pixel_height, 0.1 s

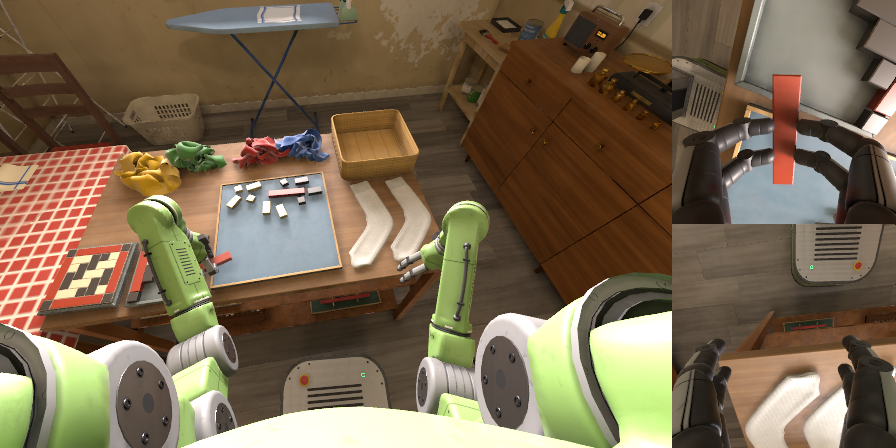R 260 671 277, 0 100 0, -100 0 -8, 126, tips 18 -74 147, 18 74 147, -18 74 147, -18 -74 147. L -378 688 305, 1 100 1, -49 0 87, 20, tips 18 19 130, 18 -17 131, -18 -18 131, -18 19 131. Base. Camera 742, 0 84 55, 100 0 0

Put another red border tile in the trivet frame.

R427271071500500500500 L187274054499515501485t500496498i500509495m500508496r500489495 B500500500
